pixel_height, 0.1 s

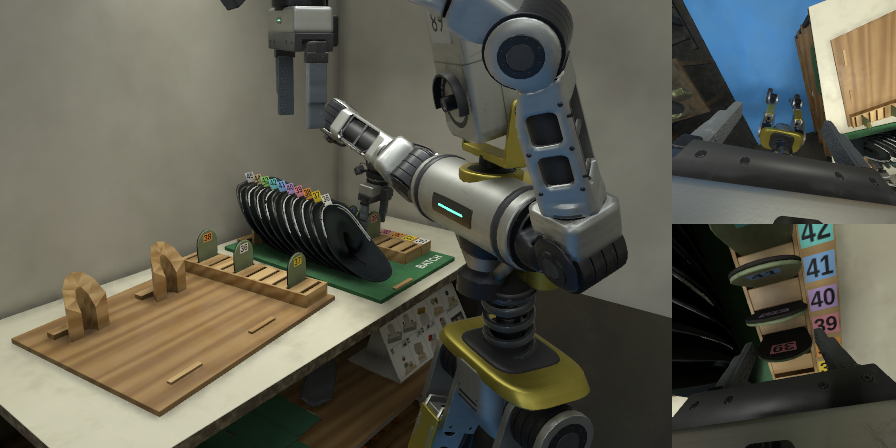R 112 531 1632, -8 100 6, 63 0 78, 79. L -44 96 736, 0 100 0, -36 0 93, 110. Base. Camera 628, 0 31 95, 100 -1 0

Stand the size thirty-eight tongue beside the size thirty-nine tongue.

R372218104500500500506 B500500500
